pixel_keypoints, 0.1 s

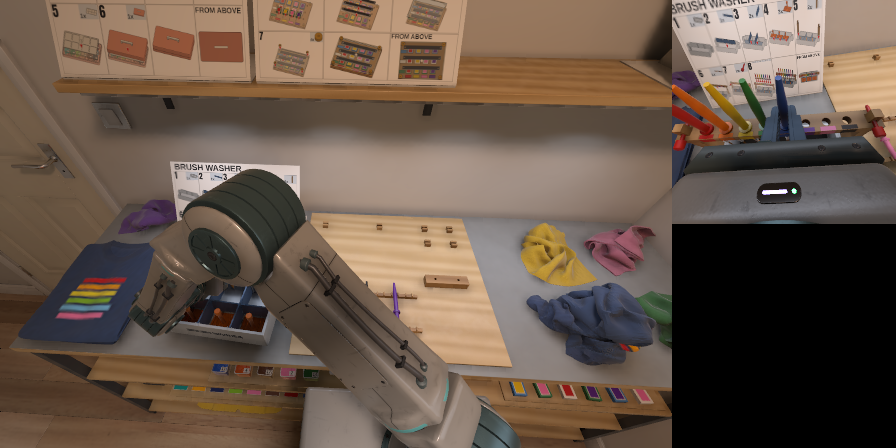R -290 96 738, 12 -26 96, 99 10 -10, 11. Base. Camera 802, 0 -70 -72

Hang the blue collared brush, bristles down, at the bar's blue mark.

R357588500377554501393557499 B500500500
